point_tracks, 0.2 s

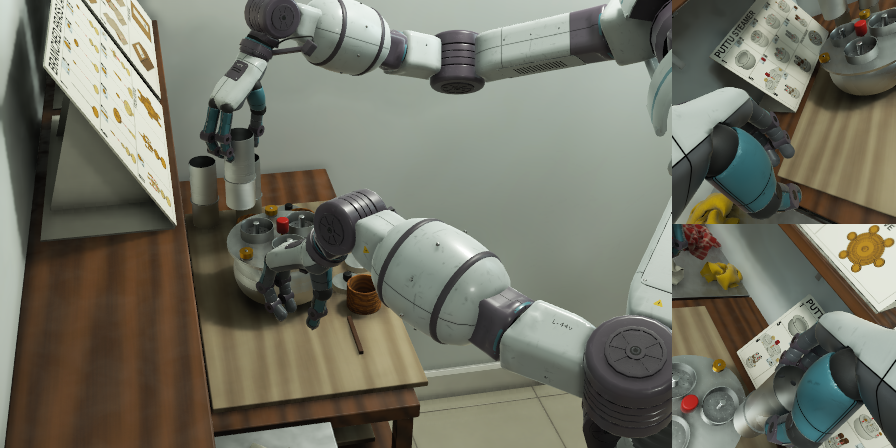R -184 -150 1922, -1 85 52, -69 38 -62, 49, tips 21 22 153, 34 92 154, 9 92 154. L -60 141 1631, 0 85 52, 81 31 -50, 33, tips 22 -31 153, 34 -84 155, 9 -84 154. Base. Camera 1174, 1 -85 -52
0: (234.9, 85.5, 1.859)
1: (251.2, 138.0, 1.943)
2: (224.0, 150.0, 1.900)
3: (0.021, 0.022, 0.153)
4: (0.034, 0.092, 0.154)
5: (0.009, 0.092, 0.154)
10: (296.4, 248.2, 1.568)
11: (310.7, 316.7, 1.617)
12: (284.7, 305.3, 1.644)
13: (0.022, -0.031, 0.153)
14: (0.034, -0.084, 0.155)
15: (0.009, -0.084, 0.154)
base: (0.000, 0.000, 0.000)

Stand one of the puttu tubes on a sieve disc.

0: (246.3, 89.4, 1.830)
1: (260.0, 143.9, 1.909)
2: (238.5, 153.7, 1.875)
3: (0.023, 0.044, 0.149)
4: (0.032, 0.080, 0.153)
5: (0.009, 0.081, 0.151)
10: (296.2, 248.2, 1.568)
11: (310.7, 316.7, 1.617)
12: (284.8, 305.3, 1.644)
14: (0.034, -0.085, 0.155)
15: (0.009, -0.084, 0.155)
